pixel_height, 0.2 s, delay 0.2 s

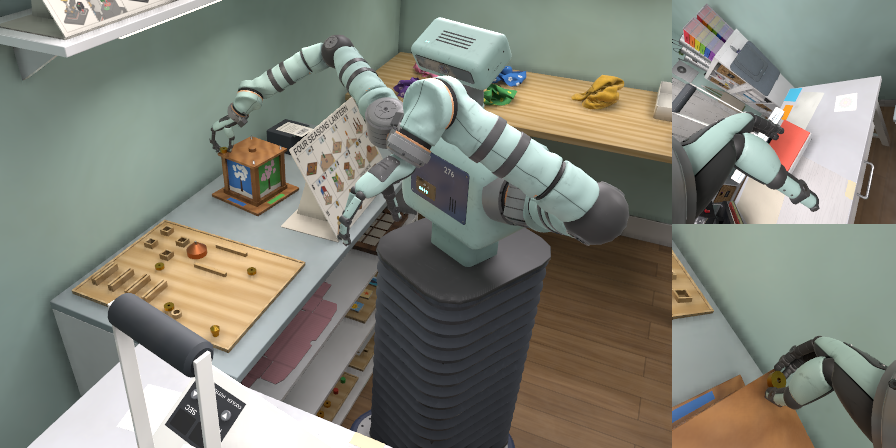R -343 864 1727, 1 100 0, -97 0 23, 22, tips 13 22 105, 20 58 106, 6 56 106. L 53 524 788, 0 100 0, 83 0 55, 81, tips 13 10 103, 18 -89 104, 3 -90 105. Base. Camera 1036, 0 55 83, 100 0 0

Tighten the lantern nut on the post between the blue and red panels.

R223147172500500500482t500504499i499493499m500495499 L370224512500500500500 B500500500
